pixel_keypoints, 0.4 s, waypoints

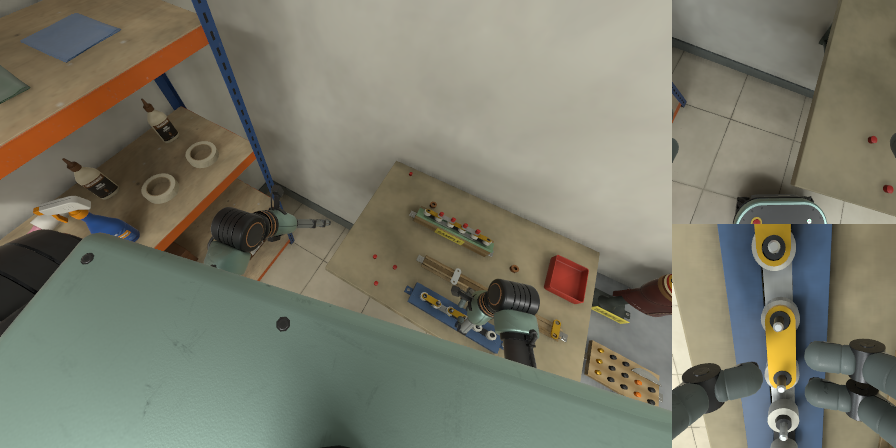R 368 262 735, -1 46 89, 52 -76 40, 22, tips 0 -20 130, 12 19 131, -12 19 131. L -97 -16 674, 34 -11 93, 93 18 -32, 126, tips 0 75 145, 12 -74 147, -12 -74 147. Base. Camera 1687, 0 -46 -89

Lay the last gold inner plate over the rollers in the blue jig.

R686629470659646475657628474t500501500i500500500m500500500 L438497500 B500500500
